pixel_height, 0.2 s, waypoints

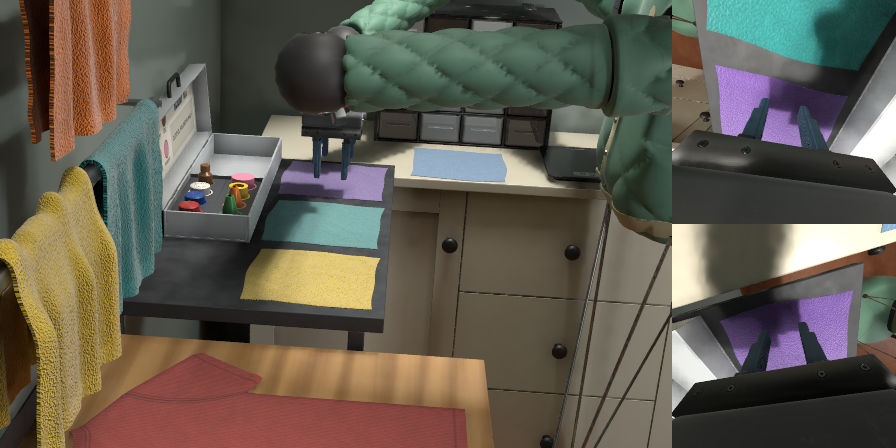R 32 667 2104, 0 100 0, 99 0 -10, 40. L 18 666 1964, 1 100 0, -99 1 10, 40. Base. Camera 708, 2 37 93, 100 -4 0

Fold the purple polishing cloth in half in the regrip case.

R336159020500500500500 L330182020500500500500 B500500500
